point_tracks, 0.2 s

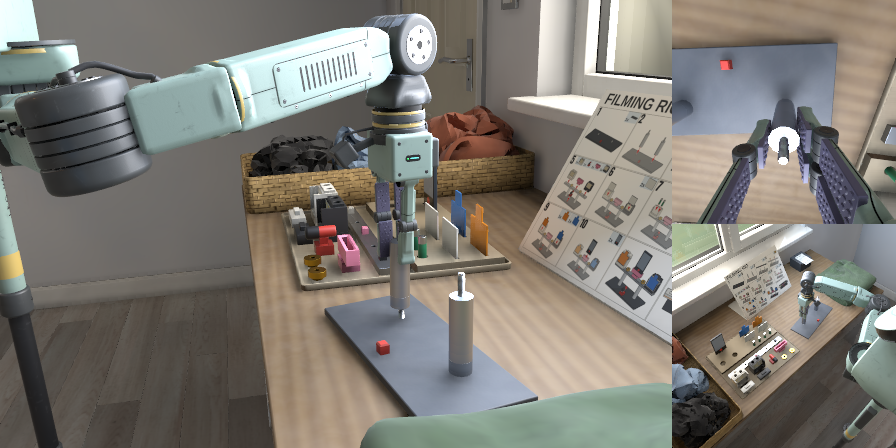R 82 28 800, 4 95 29, -30 -27 91, 24. Base. Camera 376, -5 -96 -29
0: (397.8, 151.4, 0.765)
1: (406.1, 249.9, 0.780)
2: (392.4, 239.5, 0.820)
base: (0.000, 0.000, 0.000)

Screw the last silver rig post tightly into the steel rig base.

0: (398.2, 152.7, 0.765)
1: (404.9, 249.9, 0.785)
2: (394.2, 241.8, 0.816)
